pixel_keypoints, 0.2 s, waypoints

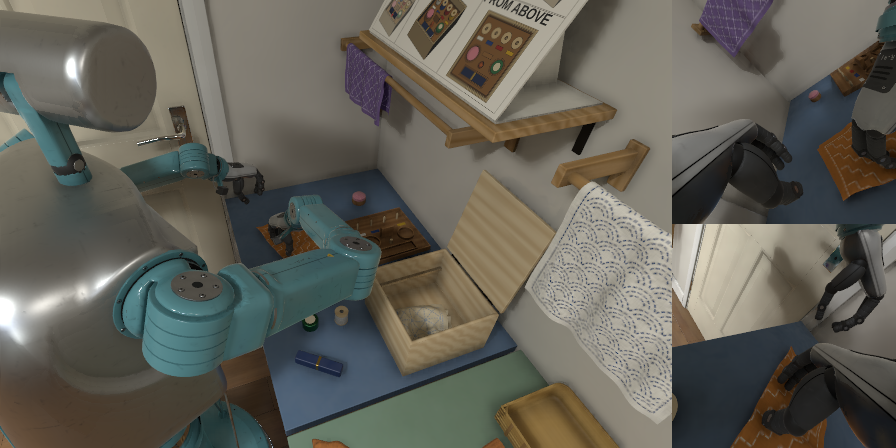R -149 61 1117, -2 74 67, -61 -54 58, 42, tips 15 18 125, 21 75 125, 4 75 126. L -239 -82 1142, 10 65 76, -66 61 -44, 29, tips 15 -25 124, 21 -69 125, 4 -69 125. Base. Camera 807, 2 -75 -67

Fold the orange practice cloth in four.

R443483502453543500439522504t500500500i500500500m500500500 L404408500409464498423447502t500500500i500500500m500500500 B500500500
